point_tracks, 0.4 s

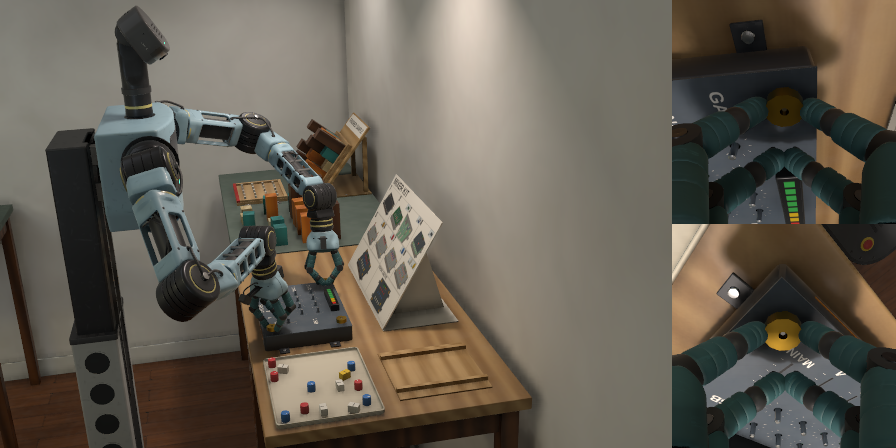R -141 227 1863, 15 86 48, -82 -17 55, 18, tips 19 -17 131, 19 17 131, -19 7 127, -19 -6 127. L -28 147 2070, 6 99 15, 100 -7 6, 18, tips 18 17 130, 19 -17 131, -19 -6 127, -19 7 128. Base. Camera 902, -4 -94 -34
0: (265.2, 277.1, 1.805)
1: (281.3, 321.3, 1.853)
2: (268.7, 317.5, 1.874)
3: (0.019, -0.017, 0.131)
4: (0.019, 0.017, 0.131)
5: (-0.019, 0.007, 0.127)
6: (-0.019, -0.006, 0.127)
10: (321.2, 234.2, 2.052)
11: (331.5, 278.8, 2.071)
12: (317.0, 279.9, 2.069)
13: (0.018, 0.017, 0.130)
14: (0.019, -0.017, 0.131)
15: (-0.019, -0.006, 0.127)
16: (-0.019, 0.007, 0.128)
base: (0.000, 0.000, 0.000)

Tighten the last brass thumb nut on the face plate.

0: (264.0, 276.4, 1.809)
1: (278.7, 323.0, 1.844)
2: (276.6, 318.7, 1.865)
3: (0.019, -0.014, 0.130)
4: (0.019, 0.013, 0.129)
5: (-0.019, 0.005, 0.127)
10: (322.9, 234.0, 2.052)
11: (323.6, 279.7, 2.067)
12: (316.4, 278.0, 2.080)
13: (0.018, 0.015, 0.130)
14: (0.019, -0.013, 0.130)
15: (-0.019, -0.005, 0.127)
16: (-0.019, 0.005, 0.127)
